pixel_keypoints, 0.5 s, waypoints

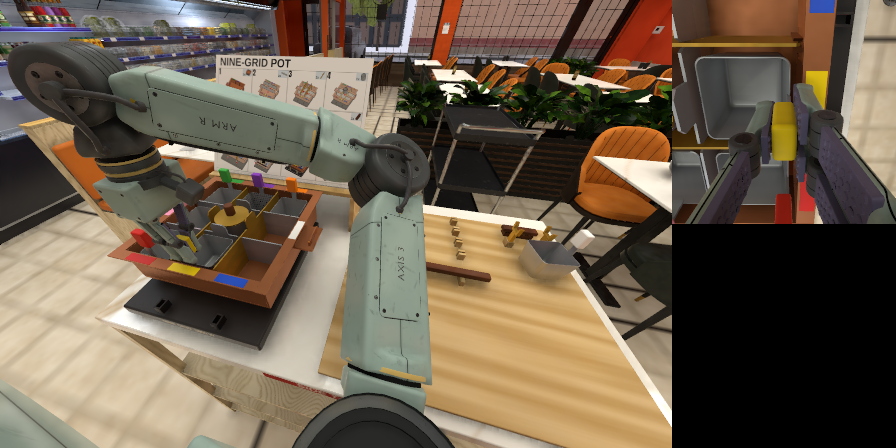R -260 42 391, 0 76 65, -25 63 -73, 13. Base. Camera 1343, 0 -76 -65

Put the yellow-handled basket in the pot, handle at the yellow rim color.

R317454517362526523344553504 B500500500
